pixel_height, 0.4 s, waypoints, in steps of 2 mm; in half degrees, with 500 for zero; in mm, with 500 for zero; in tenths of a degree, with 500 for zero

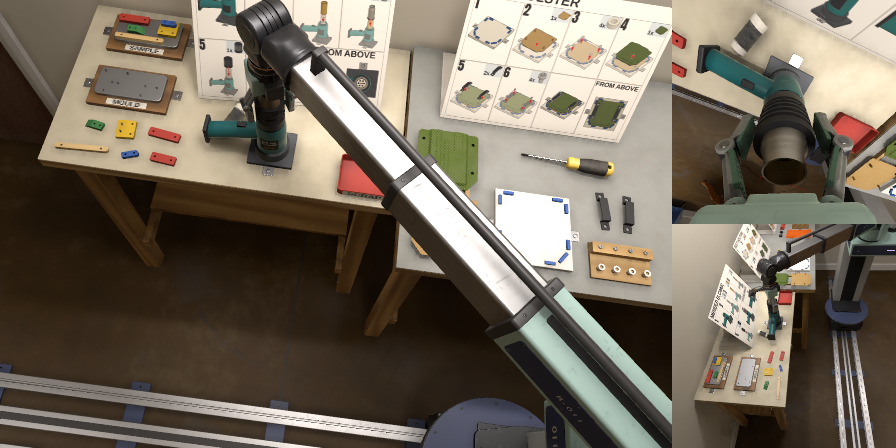R -64 906 632, 0 100 0, 93 0 36, 70. Base. Camera 1860, 7 92 39, 100 -7 0

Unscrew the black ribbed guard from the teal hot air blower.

R269109477500627500500 B500500500
